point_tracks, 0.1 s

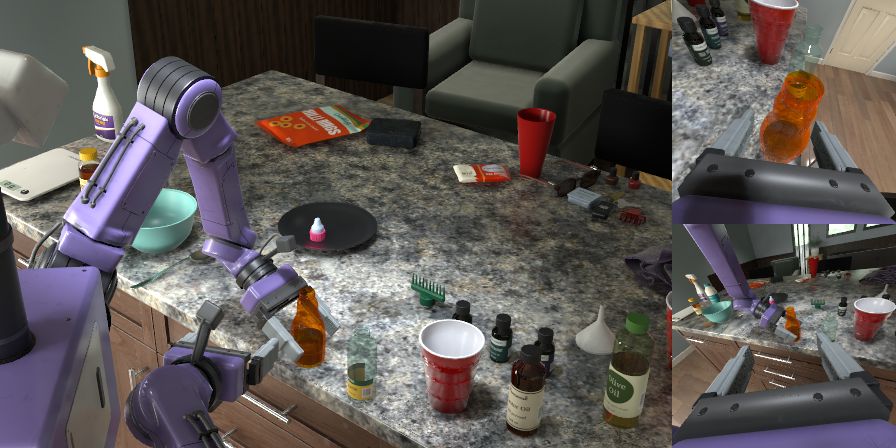R -131 159 1224, 27 -20 94, 96 12 -25, 88. L -36 181 1479, 66 72 -22, -63 37 -68, 80. Camera 918, -1 -88 -48
0: (198.0, 377.1, 1.111)
1: (197.3, 338.0, 1.238)
2: (274.2, 350.8, 1.211)
10: (263.5, 282.0, 1.506)
11: (291.2, 352.2, 1.445)
12: (332.1, 323.4, 1.513)

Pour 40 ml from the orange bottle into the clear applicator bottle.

0: (198.1, 377.1, 1.111)
1: (197.3, 338.0, 1.238)
2: (274.3, 350.8, 1.211)
10: (263.9, 282.9, 1.505)
11: (291.7, 353.1, 1.445)
12: (332.6, 324.3, 1.513)
